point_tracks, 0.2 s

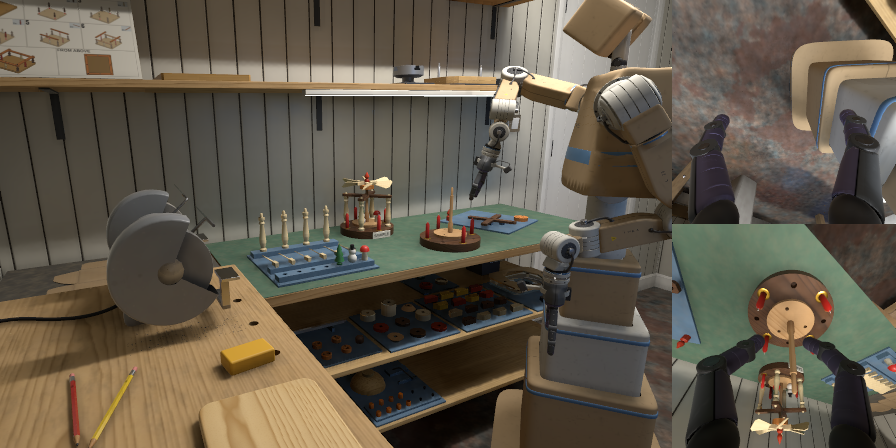R 495 -104 1612, -25 90 37, -49 21 -85, 45, tips 0 -31 146, 0 30 147. L 543 283 1140, 1 97 24, 39 -23 89, 126, tips 0 75 146, 0 -74 147. Base. Camera 1263, -1 -97 -24
0: (485.4, 162.3, 1.568)
1: (475.1, 192.6, 1.639)
2: (470.9, 195.4, 1.585)
3: (0.000, -0.031, 0.146)
4: (0.000, 0.030, 0.147)
10: (553.5, 290.3, 1.111)
11: (547.8, 322.3, 1.205)
12: (549.8, 348.1, 1.075)
13: (0.000, 0.075, 0.146)
14: (0.000, -0.074, 0.147)
base: (0.000, 0.000, 0.000)

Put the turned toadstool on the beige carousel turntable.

0: (485.2, 162.2, 1.566)
1: (474.9, 192.5, 1.638)
2: (470.8, 195.3, 1.584)
10: (553.3, 290.4, 1.111)
11: (547.6, 322.4, 1.205)
12: (549.6, 348.2, 1.075)
base: (0.011, 0.015, 0.000)
